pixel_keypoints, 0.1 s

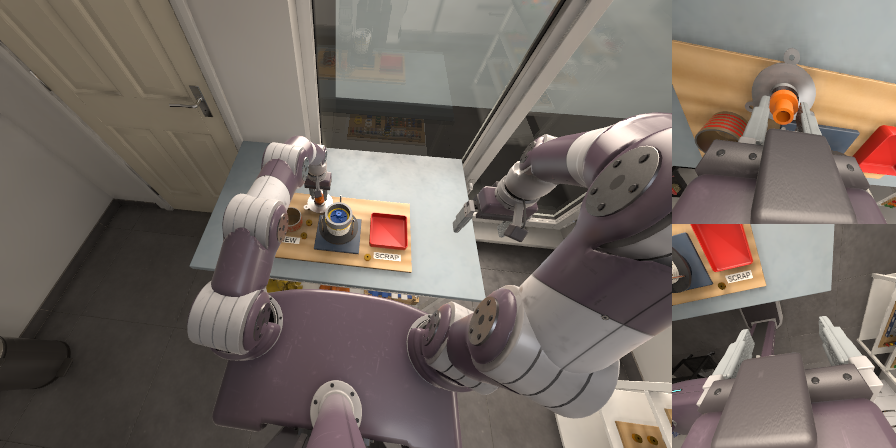R 340 9 591, 0 49 87, 99 10 -6, 94. L -65 -112 995, 0 49 87, 99 11 -6, 40. Base. Head 7 60. Camera 882, 0 -49 -87

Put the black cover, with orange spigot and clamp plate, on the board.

R672460500617500500667508500 L481425492490457493475454493 B500500500
